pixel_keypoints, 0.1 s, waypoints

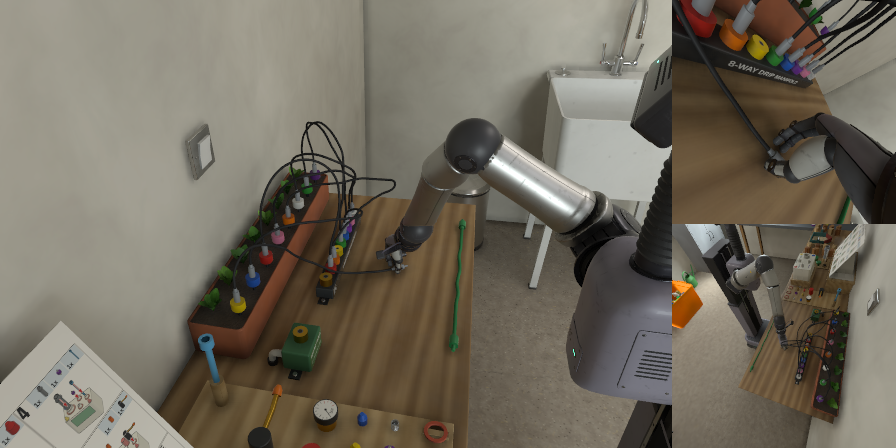R 147 103 1265, 8 82 56, -28 -52 80, 19, tips 13 23 105, 20 55 106, 5 55 105, -8 34 56. Base. Camera 808, -5 -83 -56

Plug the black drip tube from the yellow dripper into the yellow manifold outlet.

R557502501560566504556557497t500504500i500494500m500496500r500500500 B500500500
